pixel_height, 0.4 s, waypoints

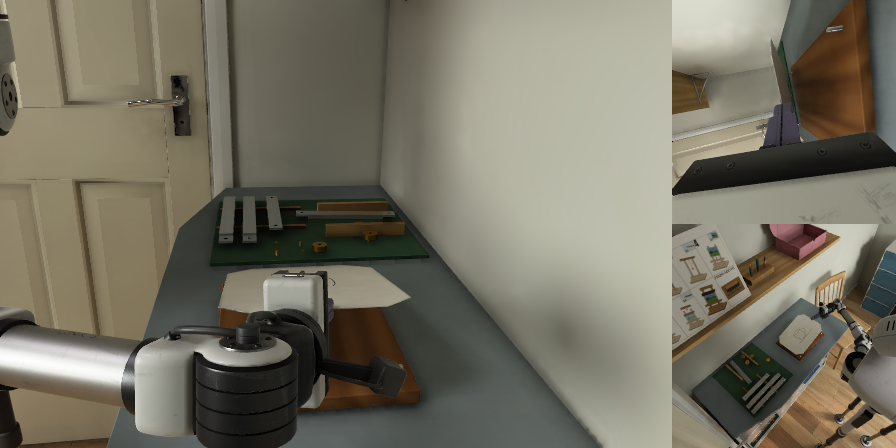R -8 282 519, 20 24 95, 4 97 -25, 0. Base. Camera 402, 1 34 94, 100 -2 0

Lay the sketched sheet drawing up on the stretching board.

R320328095500500500540 B500500500
